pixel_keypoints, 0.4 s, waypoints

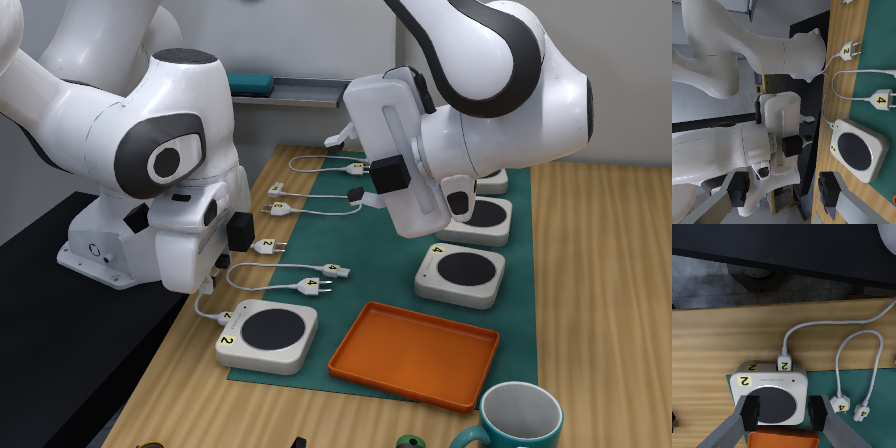R -153 58 962, 3 84 54, 24 -52 82, 40. L 14 -65 912, -90 20 40, 37 83 42, 58. Camera 648, -3 -85 -53

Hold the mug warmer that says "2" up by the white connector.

R378523546380658544397616542 L605383500
